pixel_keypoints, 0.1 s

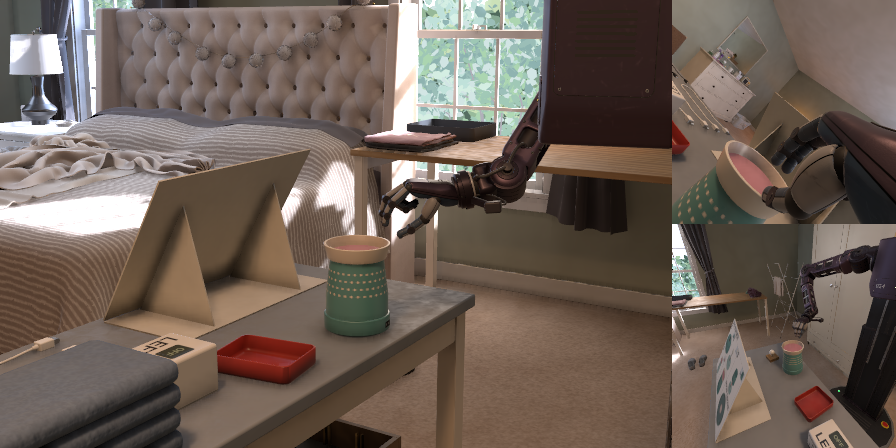R 97 3 1507, -63 76 16, -78 -61 -15, 20, tips 12 23 104, 20 55 105, 5 56 105, -8 34 56, -18 33 50. Base. Camera 516, -1 -98 -22

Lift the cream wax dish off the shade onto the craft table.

R601434503564529503544505502t501499500i500500500m500500500l500500500 B500500500
